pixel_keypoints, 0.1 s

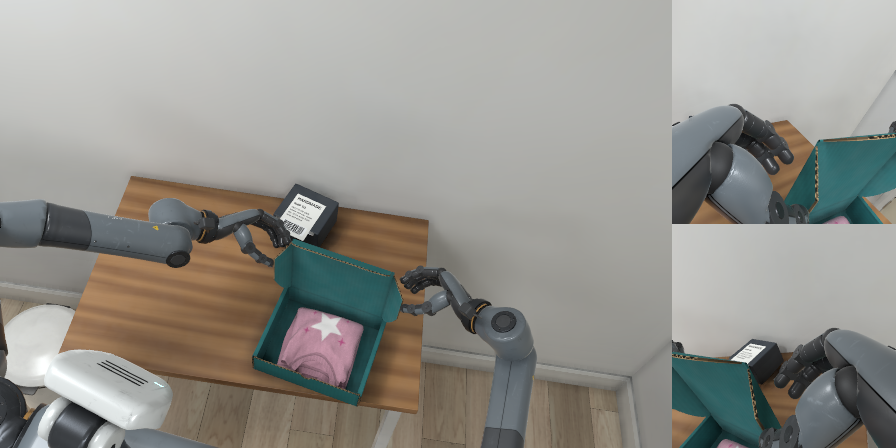R 142 139 1304, -85 21 48, 13 -80 59, 41, tips 17 18 123, 26 76 125, 6 76 125, -15 76 121. L -122 53 1342, 68 69 27, -47 68 -56, 41, tips 17 -18 123, 26 -75 124, 6 -75 124, -15 -76 121. Base. Camera 1323, 8 -59 -81

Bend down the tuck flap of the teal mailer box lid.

R626588499568624499570584499t500500500i500500500m500500500r500501500 L399477499432556497450522500t500500500i500500500r500500500 B500500500
